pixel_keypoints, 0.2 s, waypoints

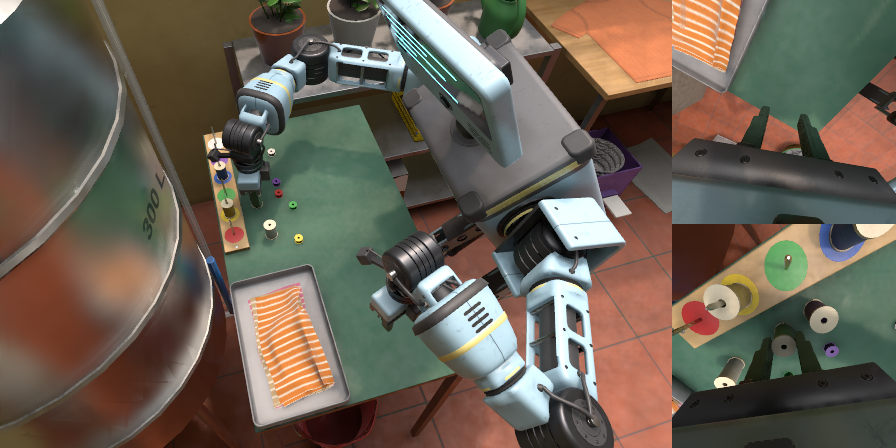R -203 -72 1195, 0 56 83, -3 -83 56, 31. L 115 173 874, 0 57 82, 80 -49 34, 40. Base. Camera 983, 0 -57 -82

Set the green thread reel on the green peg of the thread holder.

R413410500419466502421447498 B500500500
